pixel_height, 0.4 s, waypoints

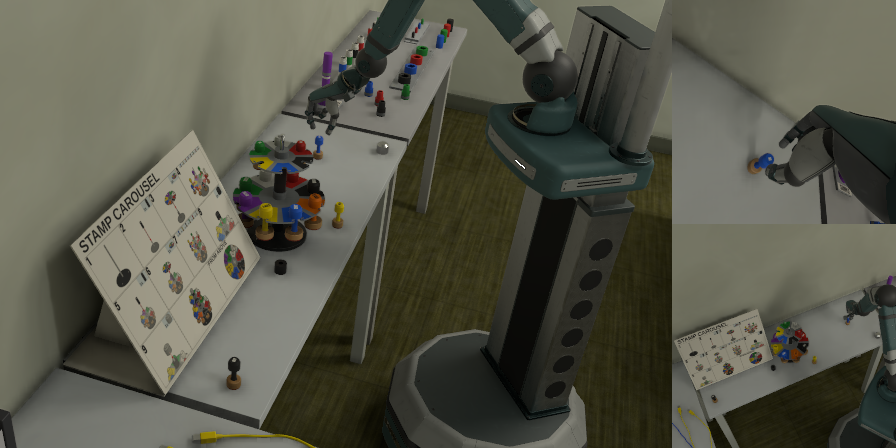R 47 982 1913, 0 100 0, -86 0 50, 18, tips 15 24 124, 15 70 126, 6 44 74. Base. Camera 1071, 5 55 83, 100 -9 0

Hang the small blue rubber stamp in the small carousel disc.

R319136060500500500489t500507500i500491500m500500500 B500500500
